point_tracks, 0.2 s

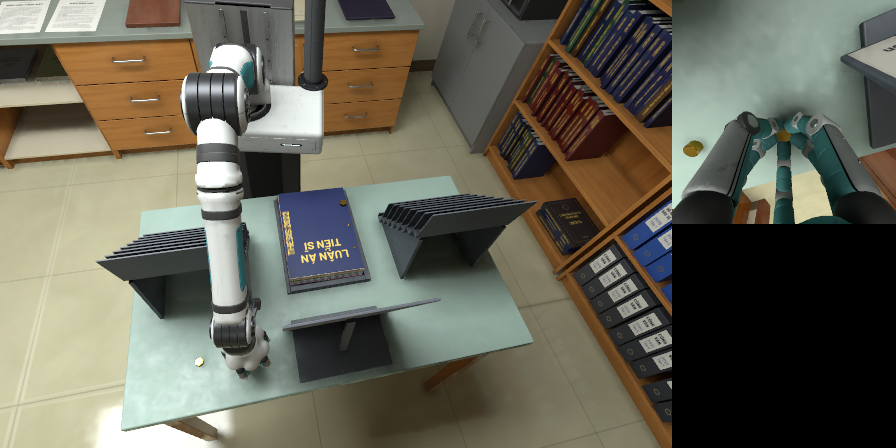R -208 331 917, -5 53 85, 45 77 -46, 15, tips 0 -15 146, 14 -5 146, 9 12 146, -9 13 146, -15 -4 146. Base. Camera 978, 8 -57 -82
0: (243.2, 344.3, 0.816)
1: (248.5, 350.1, 0.925)
2: (253.5, 363.2, 0.909)
3: (0.000, -0.015, 0.146)
4: (0.014, -0.005, 0.146)
5: (0.009, 0.012, 0.146)
6: (-0.009, 0.013, 0.146)
7: (-0.015, -0.004, 0.146)
base: (0.000, 0.000, 0.000)

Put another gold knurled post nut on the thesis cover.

0: (241.1, 338.6, 0.786)
1: (246.9, 348.9, 0.891)
2: (250.6, 356.4, 0.882)
3: (0.000, -0.008, 0.143)
4: (0.004, -0.001, 0.140)
5: (0.002, 0.003, 0.140)
6: (-0.003, 0.004, 0.140)
7: (-0.005, -0.001, 0.140)
